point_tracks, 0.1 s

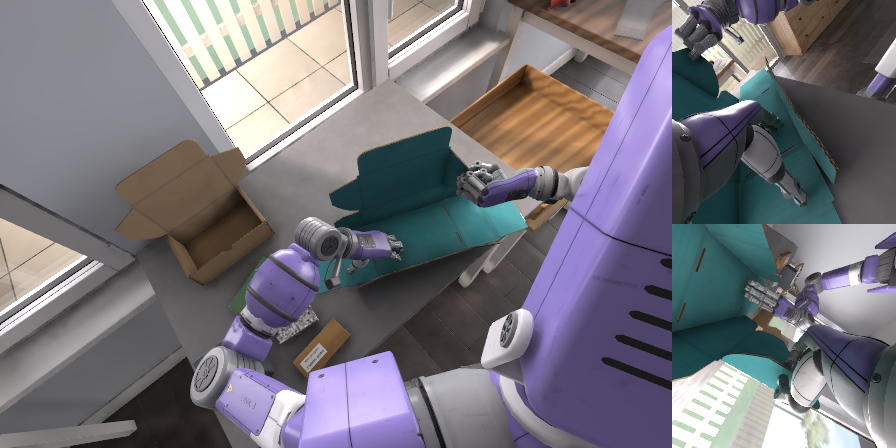R 258 -111 712, -66 -59 47, -73 65 -21, 0, tips 18 34 107, 20 48 106, 6 45 63, -10 43 56. L 91 94 813, 11 43 90, -96 29 -2, 96, tips 15 12 123, 21 -106 124, 4 -107 125, -13 -107 122. Base. Camera 795, -14 -44 -89
0: (510.1, 202.2, 0.655)
1: (461.5, 167.2, 0.714)
2: (455.2, 173.1, 0.709)
3: (0.018, 0.034, 0.107)
4: (0.020, 0.048, 0.106)
5: (0.006, 0.045, 0.063)
6: (-0.010, 0.043, 0.056)
10: (372.8, 243.5, 0.705)
11: (350.0, 269.5, 0.812)
12: (396.3, 255.3, 0.814)
13: (0.015, 0.012, 0.123)
14: (0.021, -0.106, 0.124)
15: (0.004, -0.107, 0.125)
16: (-0.013, -0.107, 0.122)
base: (0.000, 0.000, 0.000)

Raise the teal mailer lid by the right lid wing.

0: (500.8, 182.3, 0.665)
1: (453.3, 151.3, 0.729)
2: (447.2, 156.4, 0.723)
3: (0.017, 0.041, 0.102)
4: (0.023, 0.038, 0.098)
6: (-0.010, 0.044, 0.056)
10: (374.1, 244.9, 0.717)
11: (349.0, 271.5, 0.819)
12: (394.6, 258.2, 0.828)
15: (0.003, -0.101, 0.128)
